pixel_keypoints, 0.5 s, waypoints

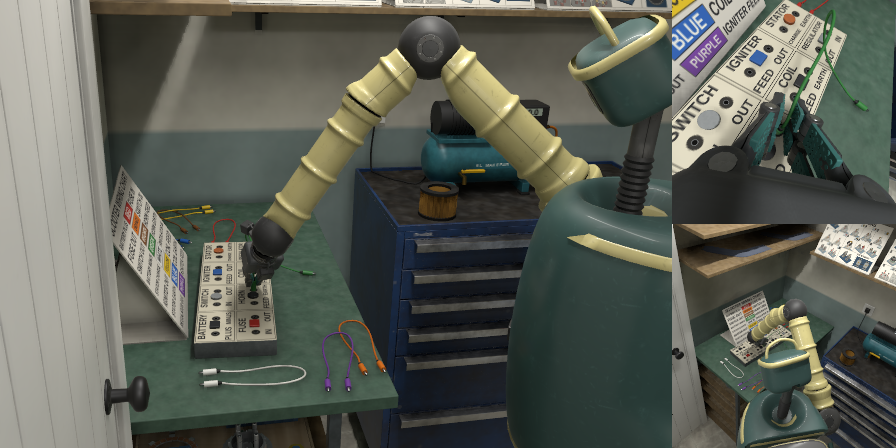R -195 117 1609, -28 41 87, 93 -11 36, 11. Base. Camera 813, 4 -92 -38

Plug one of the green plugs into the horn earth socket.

R426545500407575498426571502 B500500500
